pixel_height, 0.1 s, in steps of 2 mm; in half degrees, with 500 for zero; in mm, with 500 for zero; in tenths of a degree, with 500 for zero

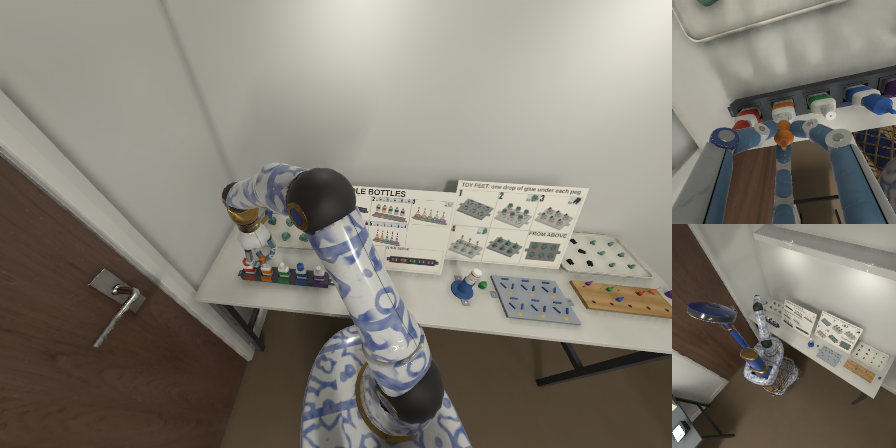R -241 608 422, 0 100 -2, 66 -1 -75, 17, tips 0 -16 146, 14 8 147, -15 8 146. Base. Camera 1507, 0 73 69, 100 0 0

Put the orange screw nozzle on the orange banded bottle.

R262259443500500500485t500506497i491496496m509496496 B500500500
